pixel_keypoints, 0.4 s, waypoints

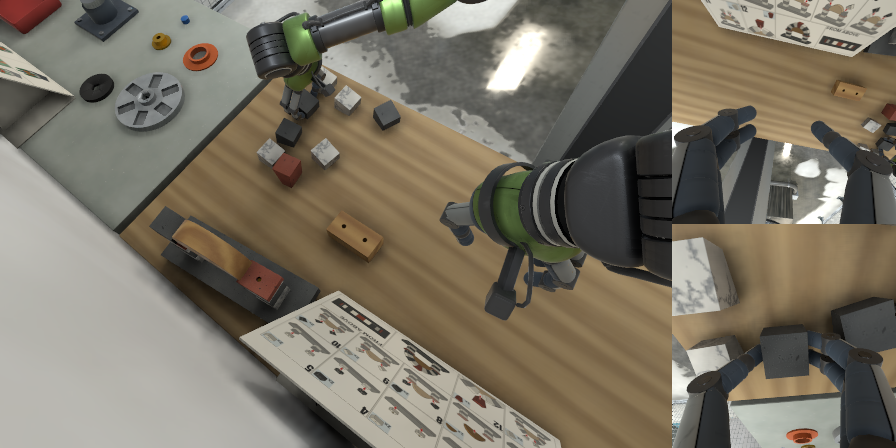R -70 -278 919, -2 31 95, -62 74 -26, 38, tips 0 -27 144, 12 29 146, -12 29 146. L 175 29 424, 20 31 93, -86 -41 32, 60, tips 0 39 145, 12 -38 146, -12 -38 147. Base. Camera 739, -13 -41 -91

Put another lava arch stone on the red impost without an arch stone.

R485252421483307428466316426t500520493i500482495m500481495 L693483499630517498700563501t500500500i500500500m500500500 B500500500
